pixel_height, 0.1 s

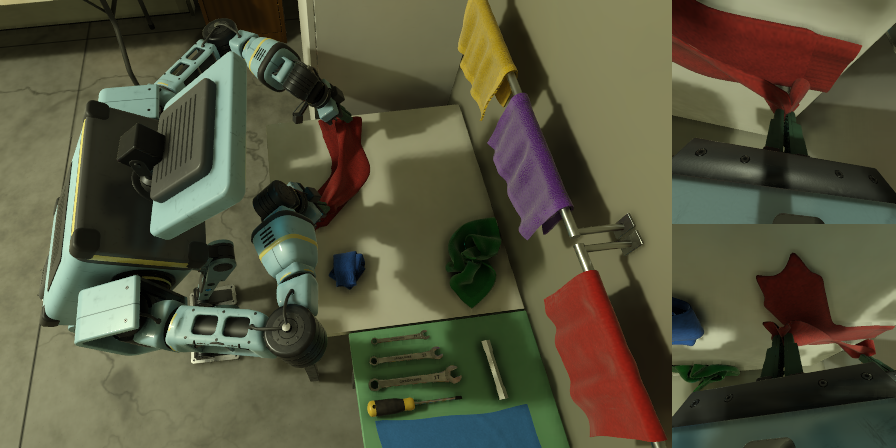R -43 1023 556, 48 80 36, -59 0 81, 4. L 22 1023 852, 57 81 14, -24 0 97, 4. Base. Camera 1212, -1 90 45, 100 1 0

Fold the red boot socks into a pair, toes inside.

R320208184500500500502 L344117185500500501501
